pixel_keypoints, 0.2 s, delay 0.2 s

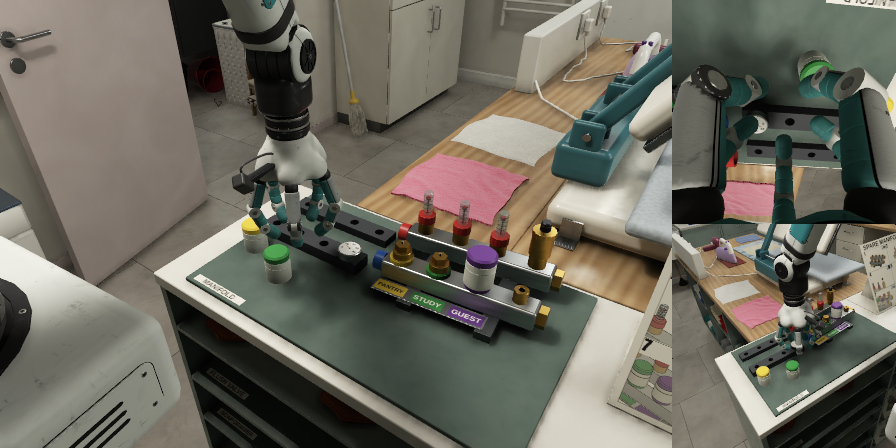R -58 0 748, 4 83 56, -5 -56 83, 54, tips 0 -35 146, 33 -10 146, 20 28 146, -21 28 146, -33 -10 146. Base. Camera 538, -3 -83 -56

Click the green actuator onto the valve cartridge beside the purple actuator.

R427393521441516525429482514t500500500i500500500m500499500r500500500l500500500 B500500500
